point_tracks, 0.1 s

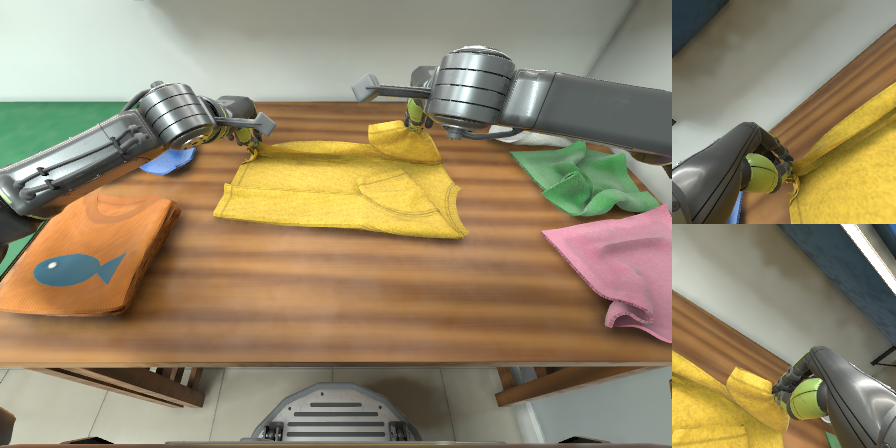R 135 -177 500, 4 28 96, 11 -95 28, 0, tips 15 42 124, 22 50 126, 5 50 126, -12 47 122, -27 49 109. L -167 -164 580, 3 34 94, -10 94 -34, 0, tips 18 -50 121, 21 -60 127, 3 -48 124, -12 -47 122, -28 -49 109. Base. Head 0 52. Camera 399, 0 -62 -78
0: (431.9, 65.8, 0.385)
1: (412.1, 126.4, 0.497)
2: (412.5, 116.5, 0.503)
3: (0.015, 0.042, 0.124)
4: (0.022, 0.050, 0.126)
5: (0.005, 0.050, 0.126)
6: (-0.012, 0.047, 0.122)
7: (-0.027, 0.049, 0.109)
10: (229.9, 96.9, 0.467)
11: (251.1, 145.9, 0.576)
12: (253.1, 137.5, 0.583)
13: (0.018, -0.050, 0.121)
14: (0.021, -0.060, 0.127)
15: (0.003, -0.048, 0.124)
16: (-0.012, -0.047, 0.122)
17: (-0.028, -0.049, 0.109)
base: (0.000, 0.000, 0.000)
head: (-0.001, 0.899)

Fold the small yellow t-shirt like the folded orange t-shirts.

0: (432.2, 74.4, 0.376)
1: (412.5, 133.8, 0.489)
2: (412.8, 123.3, 0.494)
3: (0.021, 0.080, 0.101)
4: (0.018, 0.026, 0.113)
5: (0.005, 0.038, 0.119)
6: (-0.012, 0.048, 0.122)
10: (226.5, 99.6, 0.461)
11: (249.5, 146.5, 0.572)
12: (251.4, 137.8, 0.578)
13: (0.021, -0.078, 0.103)
14: (0.020, -0.032, 0.114)
15: (0.005, -0.041, 0.119)
17: (-0.027, -0.049, 0.109)
head: (0.001, 0.899)
